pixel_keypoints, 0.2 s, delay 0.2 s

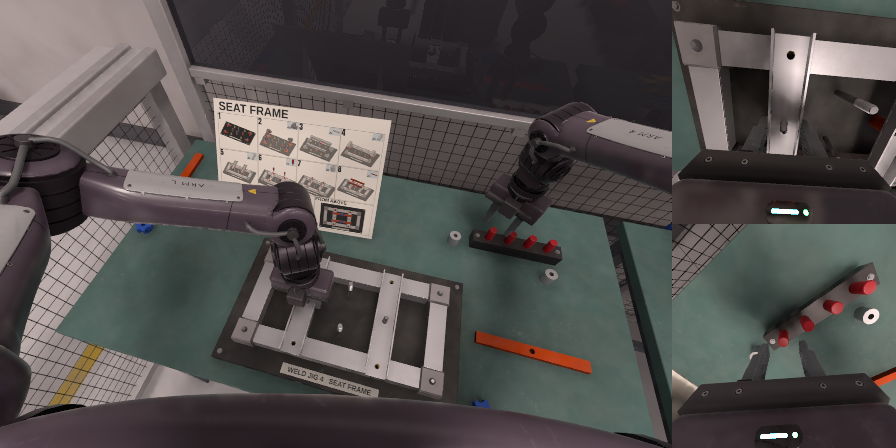R 383 0 768, -1 56 83, 71 59 -39, 42. L -62 159 690, 0 56 83, 97 21 -14, 43. Base. Head 3 56. Camera 713, 0 -56 -83

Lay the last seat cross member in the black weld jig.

R685450500651489498670509502 L465574501487617500453604502 B500500500
